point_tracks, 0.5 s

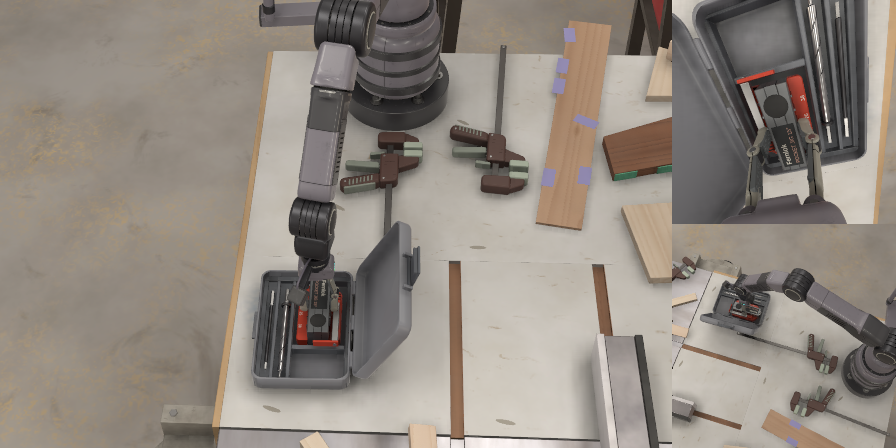R -27 124 1787, 3 66 75, -100 -1 5, 34. Camera 1476, -3 -66 -75
0: (314.4, 252.4, 1.697)
1: (334.8, 300.9, 1.785)
2: (301.3, 300.5, 1.788)

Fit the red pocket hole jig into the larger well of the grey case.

0: (314.3, 253.3, 1.698)
1: (338.8, 301.8, 1.786)
2: (297.1, 301.3, 1.790)
